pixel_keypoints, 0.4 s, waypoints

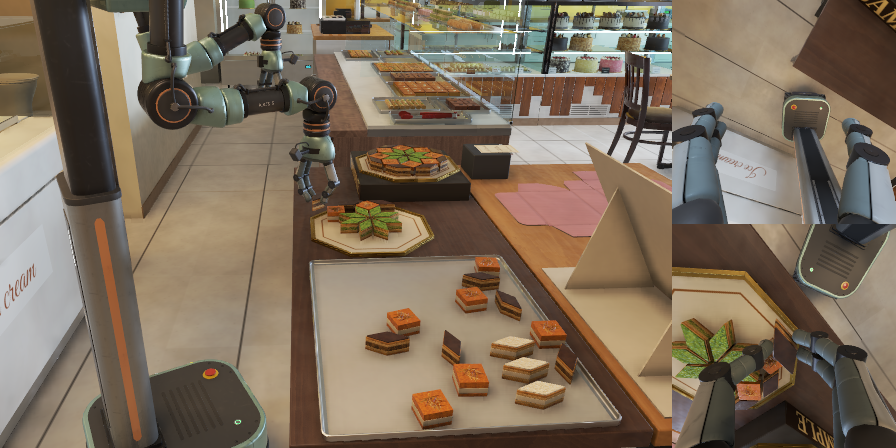R -44 -66 1309, -1 91 41, -81 -24 53, 22, tips 0 -20 146, 12 17 146, -12 21 147. L -183 -356 1640, -1 91 41, 50 36 -79, 126, tips 0 75 145, 12 -74 147, -12 -74 147. Base. Camera 546, 1 -91 -41

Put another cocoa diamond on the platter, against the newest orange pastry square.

R481402509486477510475473507t500502499i500500501m500498500 L435254500 B500500500
